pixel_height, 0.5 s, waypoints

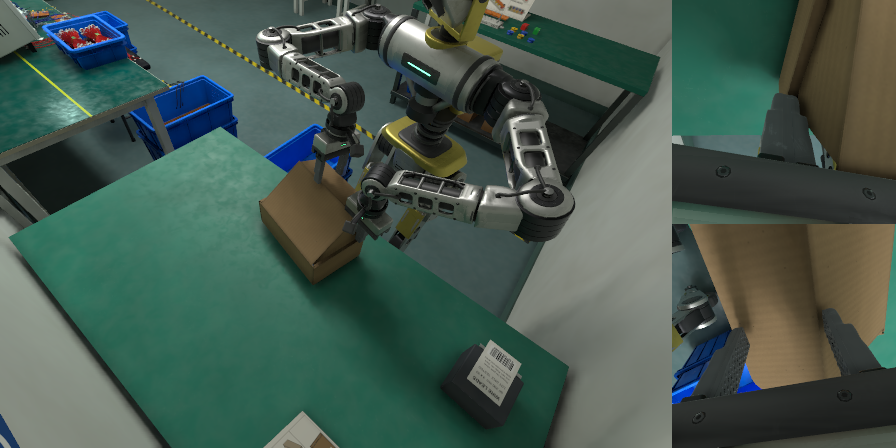R 35 589 613, -11 99 -9, -76 -14 -64, 65. L 125 673 476, -3 100 4, -63 -5 77, 0. Base. Camera 787, 7 79 61, 100 -9 0

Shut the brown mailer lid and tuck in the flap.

R328173199500500500500 L361238101501499500501 B500500500
